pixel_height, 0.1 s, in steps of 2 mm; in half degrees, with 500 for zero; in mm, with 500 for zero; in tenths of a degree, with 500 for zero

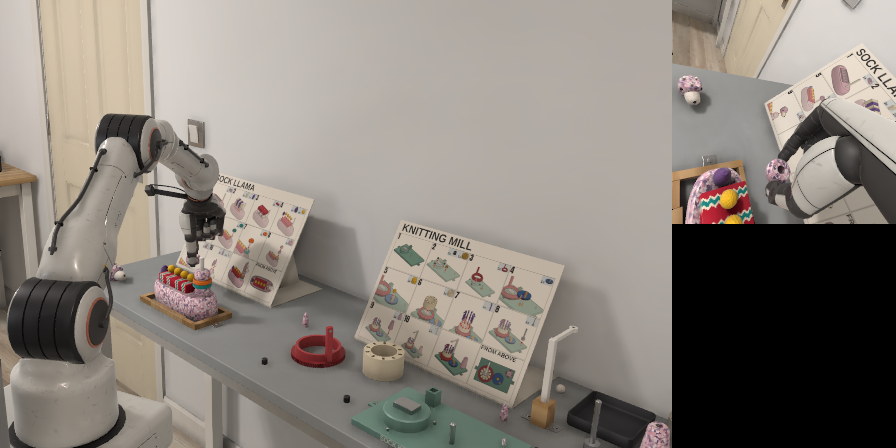R -354 624 1760, -3 100 0, -8 0 100, 17, tips 21 38 177, 22 92 178, 9 62 93, -14 58 82, -30 58 74. Base. Camera 1552, 1 29 96, 100 -3 0

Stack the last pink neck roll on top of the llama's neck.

R195246482498502496485t501511497i501489497m500501497r499502498l500501498
